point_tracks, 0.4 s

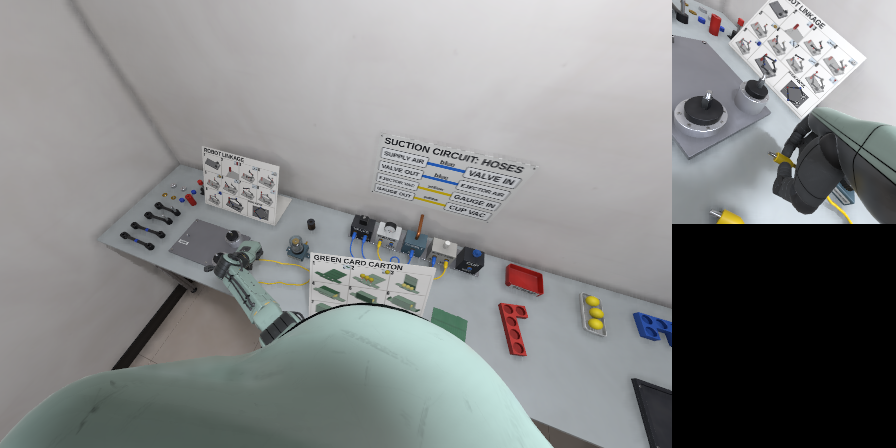R -359 159 1041, 0 54 84, 7 -84 54, 0, tips 21 42 127, 25 68 130, 8 53 78, -13 50 71. Base. Head 20 55. Camera 993, 0 -58 -82
0: (242.8, 247.1, 0.940)
1: (251.2, 262.0, 1.035)
2: (252.3, 257.7, 1.046)
3: (0.021, 0.042, 0.127)
4: (0.025, 0.068, 0.130)
5: (0.008, 0.053, 0.078)
6: (-0.013, 0.050, 0.071)
base: (0.000, 0.000, 0.000)
head: (0.353, 0.953)

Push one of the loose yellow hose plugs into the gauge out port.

0: (253.4, 231.6, 0.886)
1: (261.6, 246.2, 0.989)
2: (263.0, 241.6, 0.998)
3: (0.025, 0.063, 0.116)
4: (0.029, 0.047, 0.117)
5: (0.008, 0.053, 0.076)
6: (-0.013, 0.051, 0.067)
